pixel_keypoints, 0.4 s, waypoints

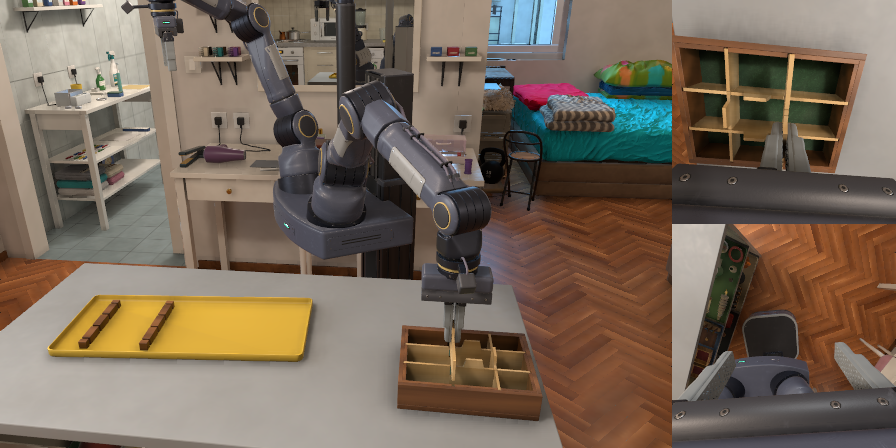R -445 -430 1489, 2 92 39, -36 -36 86, 110. L 198 186 943, 2 92 39, -99 -4 14, 3. Base. Camera 634, -2 -92 -38

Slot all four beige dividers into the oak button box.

R328189500337264500332256500 L618576504609668503620669504
